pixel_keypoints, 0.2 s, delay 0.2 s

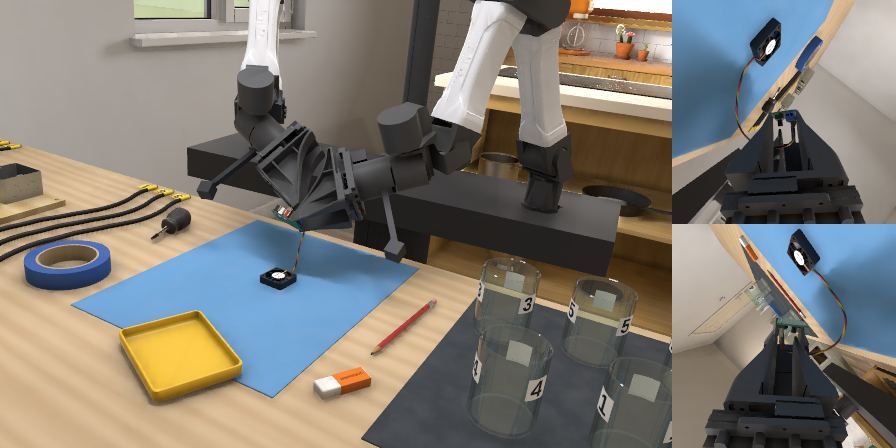R -62 -29 902, 61 61 -50, 28 43 86, 24. L -49 -3 891, -96 23 14, -24 -47 -85, 29. Camera 404, 7 -93 -37

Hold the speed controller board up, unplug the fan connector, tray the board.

R416404498453460498463480499 L544467500463485505470504496
